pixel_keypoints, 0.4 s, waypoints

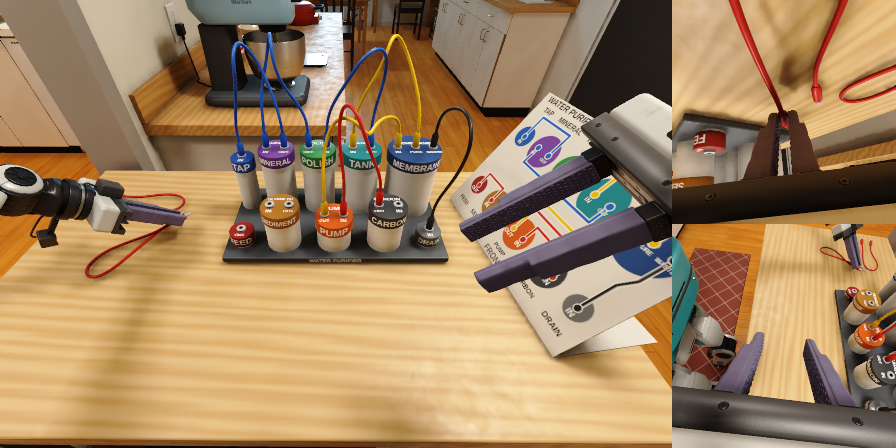R 142 26 301, -72 47 51, 7 -69 72, 52. L -353 -14 687, 51 14 85, -72 -47 51, 13. Base. Head 0 43. Camera 508, 0 -73 -68

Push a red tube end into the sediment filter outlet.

R795439499658588493636498504 L239392319314445319314454320 B500500500
